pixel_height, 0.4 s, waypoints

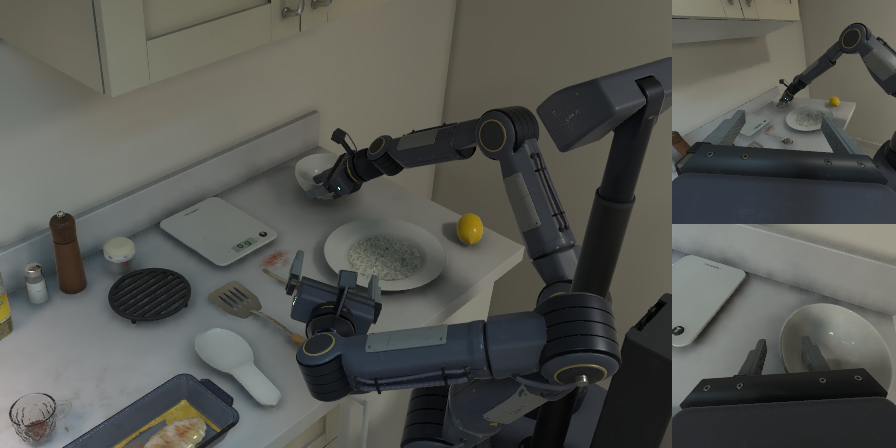R -8 998 1614, -70 61 37, 35 -16 92, 50. L 33 767 995, 5 7 100, 95 29 -7, 110. Camera 1054, 2 56 83, 100 -4 0

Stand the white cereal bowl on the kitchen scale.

R313186057
